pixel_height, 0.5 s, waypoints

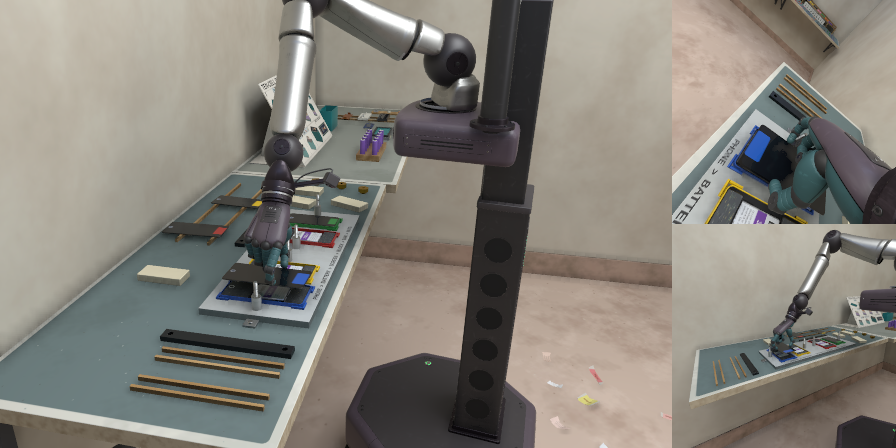R -104 519 980, 1 100 1, -20 1 -98, 40, tips 16 10 114, 15 84 113, 6 45 63, -10 43 56, -22 42 51. Base. Camera 573, 0 39 92, 100 -1 0

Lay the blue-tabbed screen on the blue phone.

R278284035500500500485t500510498i501489498m500500500r500500500l500500500 B500500500
